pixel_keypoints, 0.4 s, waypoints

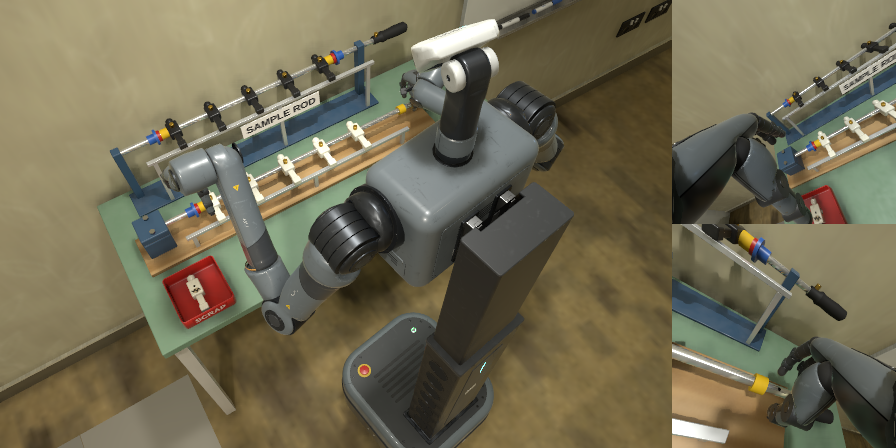R 228 -381 1726, 3 53 85, -29 -81 52, 27, tips 17 17 124, 26 76 125, 6 44 74, -13 40 66. L -313 -70 1262, 4 53 85, 63 65 -44, 96, tips 17 13 122, 29 -106 123, 6 -107 125, -18 -107 121. Base. Camera 1390, -4 -53 -85

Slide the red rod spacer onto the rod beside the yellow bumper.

R627272526626325523618306525t500500500i500500500m500500500r500500500 L346402500 B500500500
